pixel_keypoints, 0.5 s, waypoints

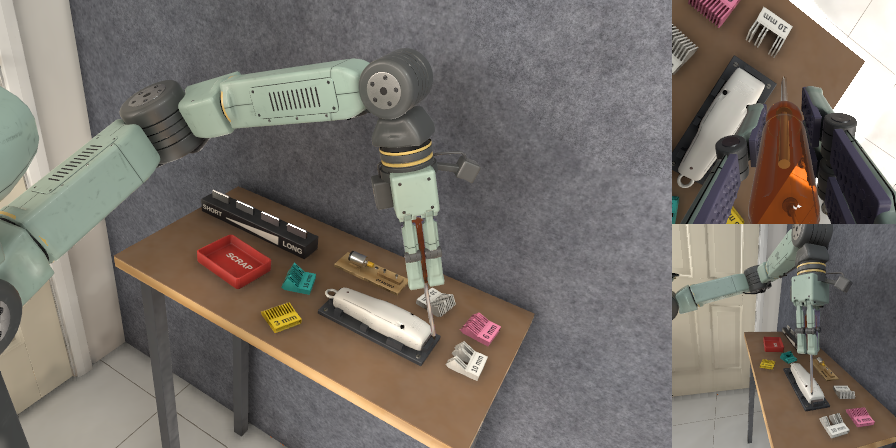R 115 58 729, 19 89 41, 3 41 -91, 25. Camera 1406, 9 -83 -55

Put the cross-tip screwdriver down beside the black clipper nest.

R544517526582626485570648505
